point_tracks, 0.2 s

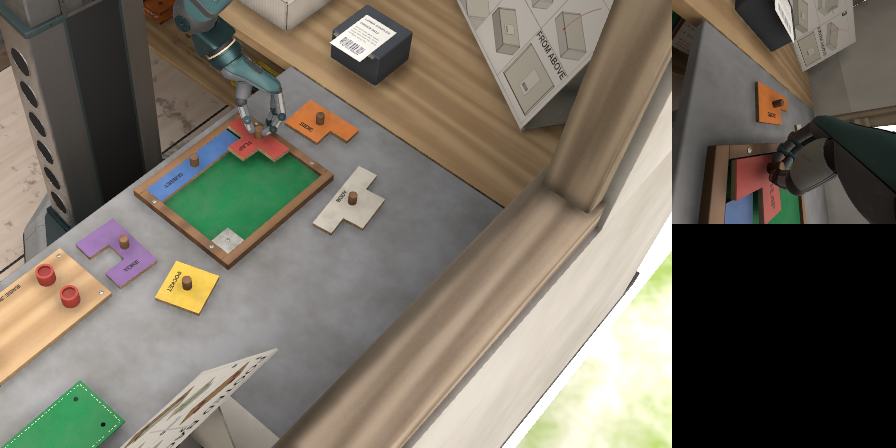R -142 -177 1696, -7 90 44, 100 5 5, 9, tips 15 35 124, 24 59 125, 7 60 125. Base. Camera 1311, 7 -60 -80
0: (259.5, 62.5, 1.644)
1: (249.2, 125.9, 1.696)
2: (265.2, 126.8, 1.697)
3: (0.015, 0.035, 0.124)
4: (0.024, 0.059, 0.125)
5: (0.007, 0.060, 0.125)
base: (0.000, 0.000, 0.000)

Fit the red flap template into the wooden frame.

0: (259.4, 64.0, 1.647)
1: (251.5, 127.4, 1.699)
2: (262.5, 128.1, 1.700)
3: (0.016, 0.043, 0.122)
4: (0.023, 0.054, 0.124)
5: (0.006, 0.056, 0.123)
